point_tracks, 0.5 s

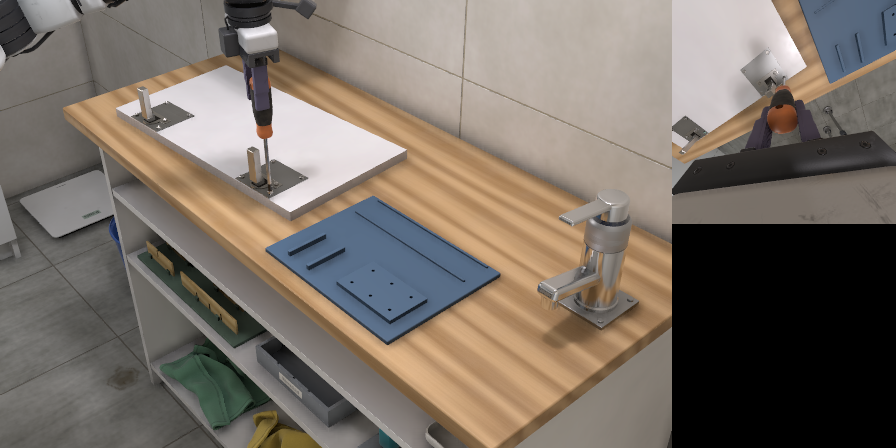R -119 -195 1306, 4 82 57, 38 51 -77, 31. Camera 778, -4 -82 -57
0: (249.0, 20.1, 1.238)
1: (251.7, 88.8, 1.326)
2: (262.0, 102.1, 1.286)

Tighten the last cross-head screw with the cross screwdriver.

0: (249.9, 18.1, 1.233)
1: (244.9, 92.4, 1.307)
2: (270.5, 94.9, 1.296)
